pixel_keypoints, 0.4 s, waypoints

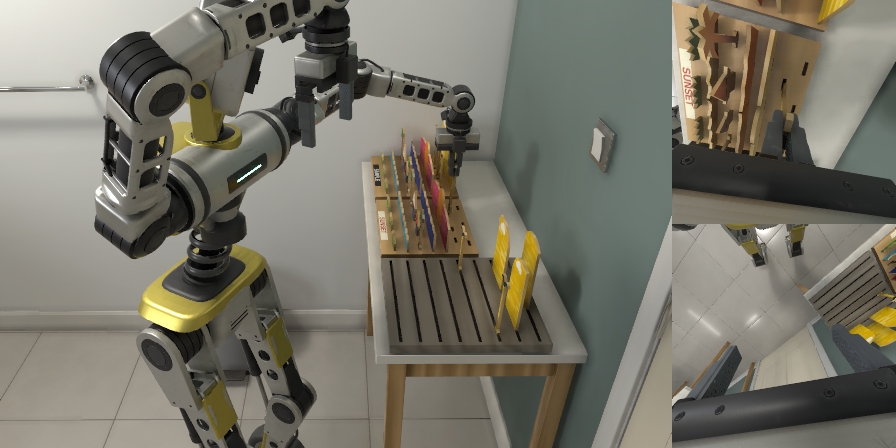R -13 -157 936, 1 84 54, 48 -48 74, 110. L 326 -146 1634, 1 84 54, 100 -1 -1, 6. Base. Camera 927, -1 -84 -54

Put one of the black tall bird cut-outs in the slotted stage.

R490238500 L619363505619423505612423505 B500500500
